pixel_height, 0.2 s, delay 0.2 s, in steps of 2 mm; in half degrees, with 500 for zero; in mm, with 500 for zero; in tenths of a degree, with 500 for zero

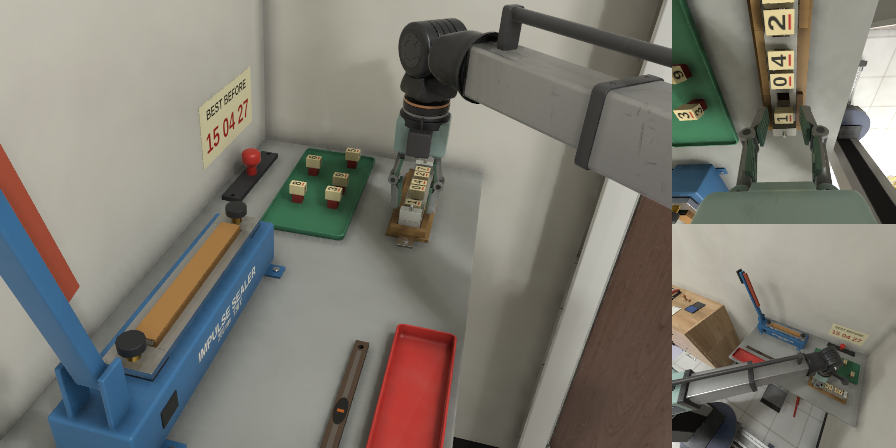R 137 450 777, 0 100 0, 97 0 -25, 40. Base. Camera 1345, 2 54 84, 100 -4 0

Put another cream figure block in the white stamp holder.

R413183459
